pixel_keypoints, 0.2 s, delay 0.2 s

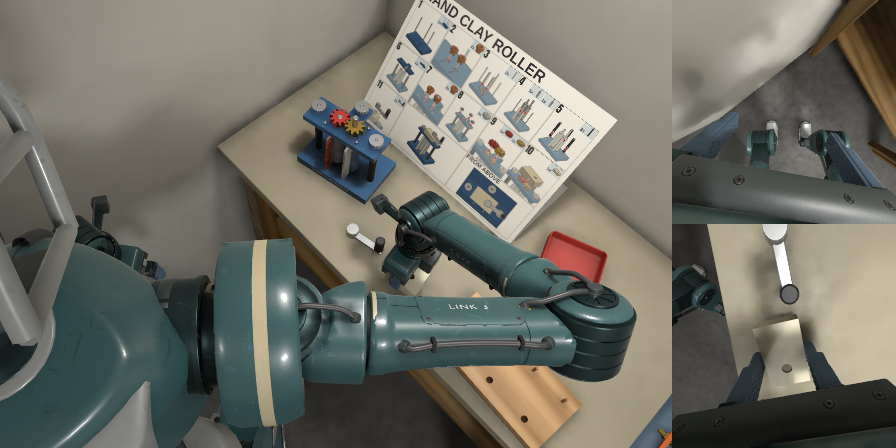R 123 84 1014, -3 45 89, 59 -71 38, 50. L -376 86 1018, -1 29 96, 99 13 -3, 110. Base. Camera 981, 3 -45 -89

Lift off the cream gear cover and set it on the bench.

R576530512556591512575552509 L267546500 B500500500
